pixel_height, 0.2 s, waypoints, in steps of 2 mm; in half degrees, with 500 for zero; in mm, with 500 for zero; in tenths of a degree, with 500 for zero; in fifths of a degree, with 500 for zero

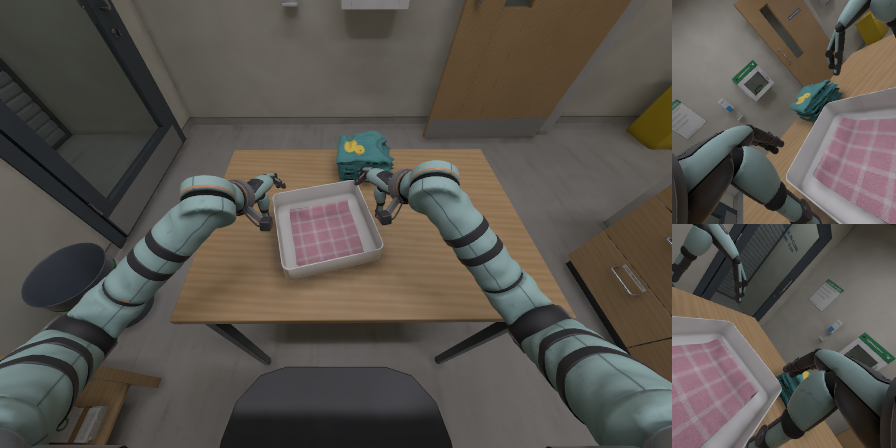R 75 435 406, -17 96 21, -44 -27 86, 81, tips 13 -10 103, 18 86 105, 3 89 105. L -141 435 388, 12 97 23, -22 25 -94, 81, tips 13 11 103, 18 -89 104, 3 -90 106. Base. Head 0 48. Camera 1400, 0 80 60, 100 0 0

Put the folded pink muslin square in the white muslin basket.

R375200485502502502500t500500501i500503499m500500500 L267205485503503498500t500500500i500500500m500500500
